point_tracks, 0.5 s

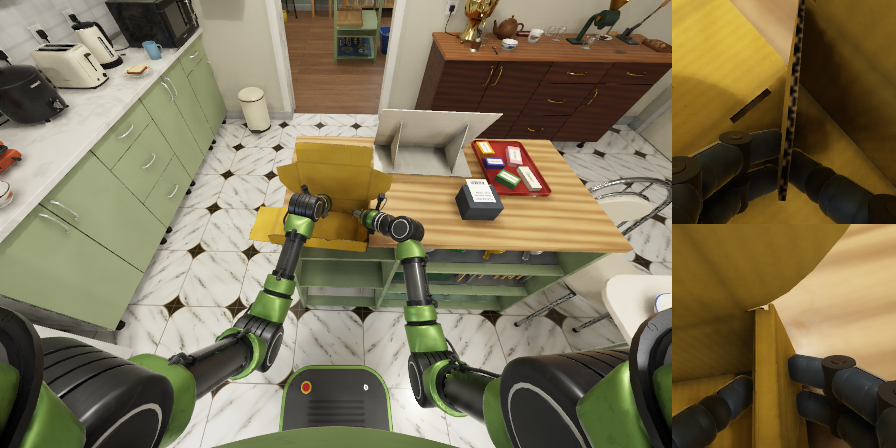R 114 -36 886, -4 -18 98, 98 19 8, 17, tips 0 -23 143, 12 9 143, -12 12 144. L -89 -31 903, -28 22 93, 79 -50 35, 0, tips 0 6 143, 12 -8 145, -12 -8 145. Base. Head 0 54. Camera 746, 0 -58 -81
0: (373.3, 218.6, 0.768)
1: (361.8, 212.1, 0.884)
2: (371.8, 214.1, 0.887)
3: (0.000, -0.023, 0.143)
4: (0.012, 0.009, 0.143)
5: (-0.012, 0.012, 0.144)
10: (317.9, 205.2, 0.791)
11: (313.1, 213.2, 0.906)
12: (308.6, 215.9, 0.899)
13: (0.000, 0.006, 0.143)
14: (0.012, -0.008, 0.145)
15: (-0.012, -0.008, 0.145)
base: (0.000, 0.000, 0.000)
head: (0.001, 0.949)

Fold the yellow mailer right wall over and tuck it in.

0: (375.9, 220.2, 0.773)
1: (364.8, 213.7, 0.889)
2: (370.7, 215.2, 0.892)
3: (0.000, 0.002, 0.132)
4: (0.012, -0.008, 0.135)
5: (-0.012, -0.006, 0.136)
10: (317.7, 205.7, 0.794)
11: (313.1, 213.9, 0.909)
12: (308.6, 216.5, 0.902)
13: (0.000, -0.020, 0.127)
14: (0.012, 0.017, 0.132)
15: (-0.012, 0.016, 0.132)
